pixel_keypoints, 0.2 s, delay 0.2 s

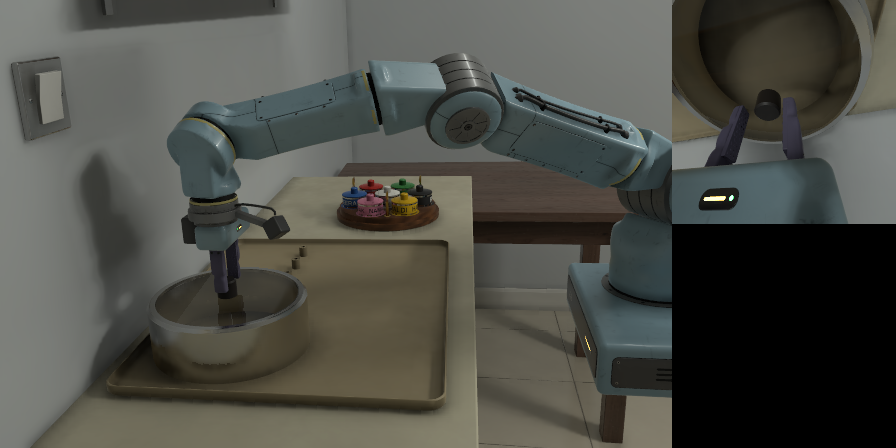R -155 79 936, 5 96 29, -19 29 -94, 42. Base. Camera 457, -5 -95 -30

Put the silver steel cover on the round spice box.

R378472506 B500500500
